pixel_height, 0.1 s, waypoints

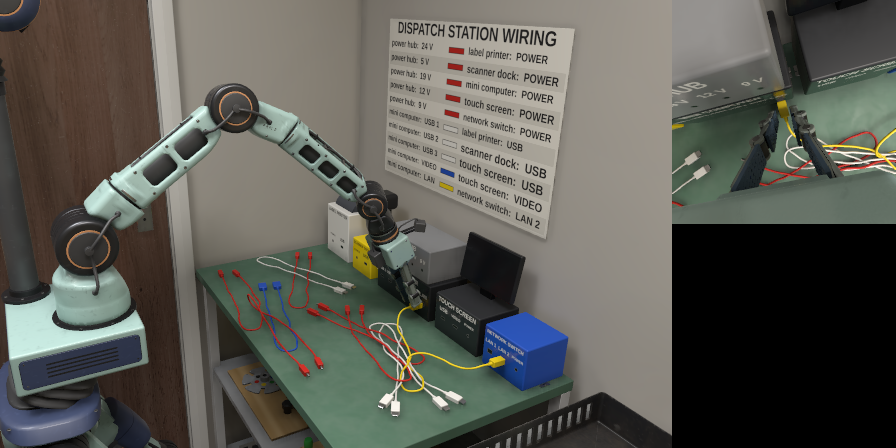R 179 657 1281, 37 91 20, 48 0 -88, 23. Base. Camera 730, 0 35 94, 100 -1 0

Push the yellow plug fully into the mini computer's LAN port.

R411300056500500500500 B500500500
